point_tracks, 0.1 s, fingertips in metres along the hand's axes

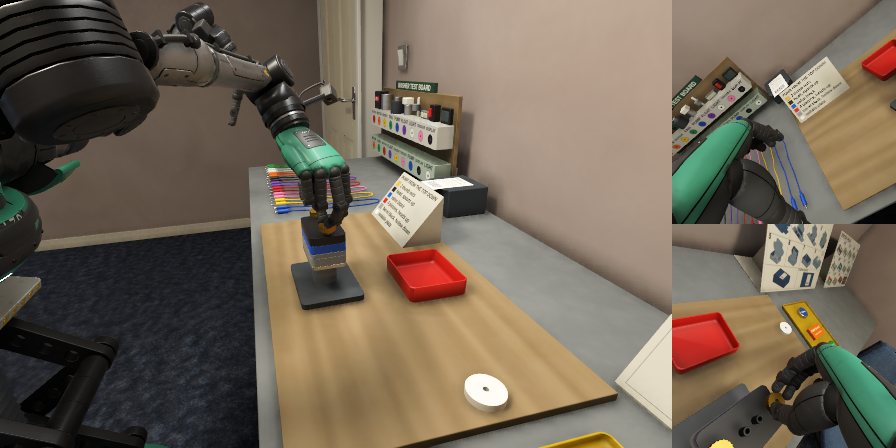R -12 -11 570, 5 92 39, 65 26 -71, 8, tips 15 35 124, 24 58 125, 6 57 124, -10 40 66, -22 39 60. L -168 -231 820, 3 92 39, -98 11 -19, 96, tips 15 12 123, 21 -106 124, 4 -106 125, -12 -107 122, -28 -104 102. Camera 1165, -3 -92 -39
0: (322.0, 136.3, 0.523)
1: (321.5, 213.4, 0.579)
2: (333.0, 218.0, 0.560)
3 thumb: (0.015, 0.035, 0.124)
4 index: (0.024, 0.058, 0.125)
5 middle: (0.006, 0.057, 0.124)
6 ring: (-0.010, 0.040, 0.066)
7 little: (-0.022, 0.039, 0.060)
10: (252.3, 58.3, 0.774)
11: (231.8, 119.5, 0.810)
12: (285.2, 116.3, 0.831)
13 thumb: (0.015, 0.012, 0.123)
14 index: (0.021, -0.106, 0.124)
15 middle: (0.004, -0.106, 0.125)
16 ring: (-0.012, -0.107, 0.122)
17 little: (-0.028, -0.104, 0.102)

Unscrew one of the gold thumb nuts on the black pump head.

0: (321.9, 143.7, 0.527)
1: (318.9, 220.6, 0.580)
2: (334.0, 223.3, 0.567)
3 thumb: (0.015, 0.036, 0.124)
5 middle: (0.006, 0.057, 0.125)
10: (252.5, 58.5, 0.774)
11: (231.9, 119.7, 0.809)
12: (285.4, 116.5, 0.831)
